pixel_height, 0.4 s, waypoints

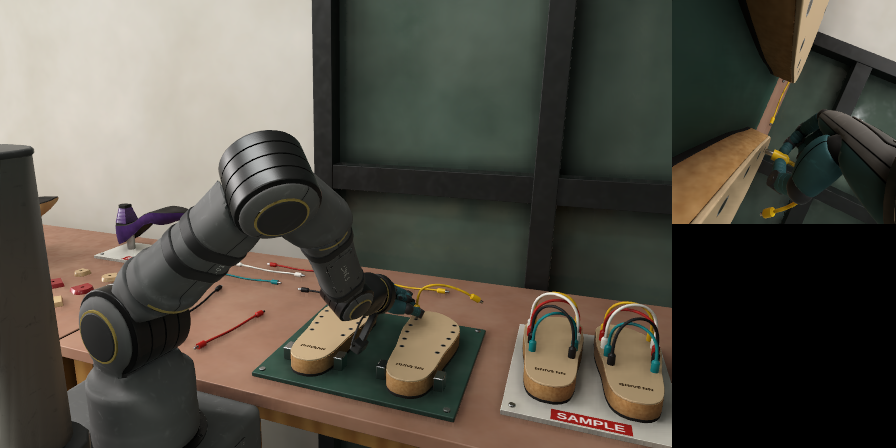R 149 397 907, 87 44 22, -22 -7 97, 0, tips 14 29 90, 16 46 92, 5 38 52. Base. Camera 454, 0 26 97, 100 1 0

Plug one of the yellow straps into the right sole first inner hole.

R419312049500500500499t502514492i503487492m500500501 B500500500
